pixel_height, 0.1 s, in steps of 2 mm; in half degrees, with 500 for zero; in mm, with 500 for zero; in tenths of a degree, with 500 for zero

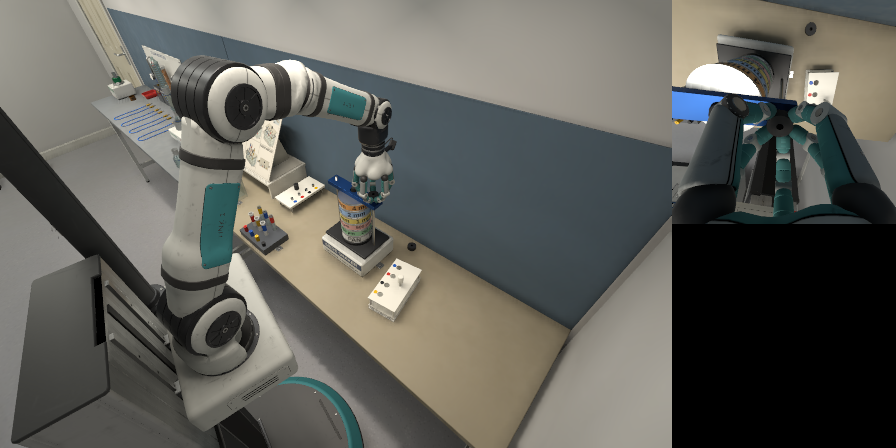R 57 589 717, 0 100 -1, -2 -1 -100, 23, tips 0 -29 145, 20 -6 146, 8 12 144, -10 12 144, -21 -6 146. Base. Camera 1696, -6 69 72, 100 9 0

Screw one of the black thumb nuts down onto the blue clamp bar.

R372195554501547500485t500512495i478500488m496496497r504493496l523499487 B500500500
